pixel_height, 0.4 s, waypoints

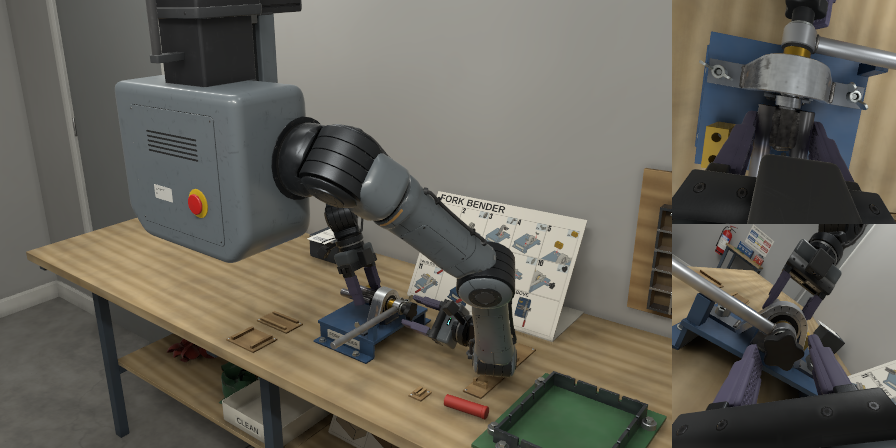R 159 732 1423, -75 0 66, 46 -72 52, 52. L 55 728 1511, 29 92 -25, -67 0 -75, 59. Base. Camera 818, -1 34 94, 100 3 0

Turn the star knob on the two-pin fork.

R413311084537500468480 L367293092500500500488 B500500500
